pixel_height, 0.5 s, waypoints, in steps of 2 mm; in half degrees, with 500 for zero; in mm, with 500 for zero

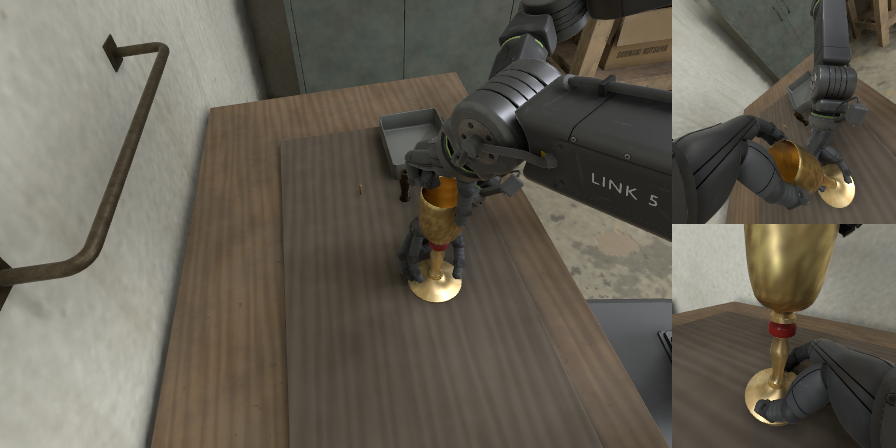R 94 549 384, 0 80 -60, -99 -10 -14, 48, tips 23 10 104, 20 66 105, 9 75 104, -8 36 48, -19 35 44. L 95 387 380, 0 100 -2, 33 -2 -94, 59, tips 12 -2 104, 20 -73 106, 6 -73 105, -8 -35 49, -18 -34 44. Camera 1316, -8 74 67, 99 10 0

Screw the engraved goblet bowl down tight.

R434277376502500498486t491510500i500499500m496491501r500500502l501499501 L443197464502376501502t500499500i500497500m500497500r500500503l501502503
